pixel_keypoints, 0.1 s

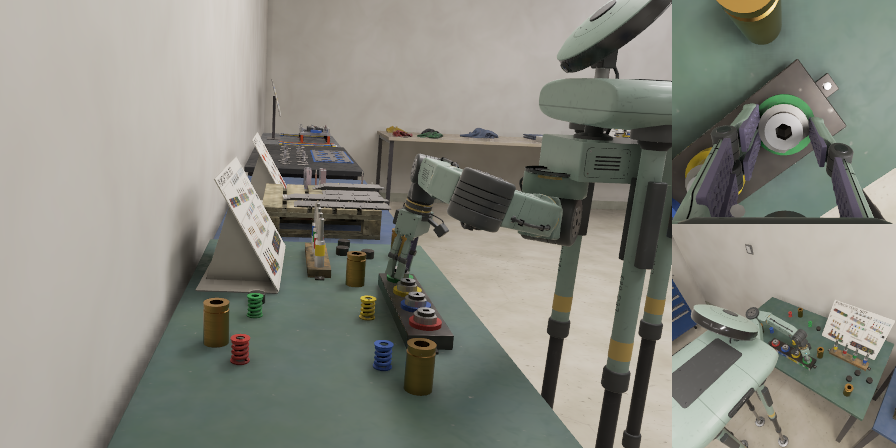R 158 105 1495, -22 92 33, 56 -16 82, 46. Base. Camera 485, 5 -97 -22

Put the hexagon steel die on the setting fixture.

R577496500555569495571558505 B500500500
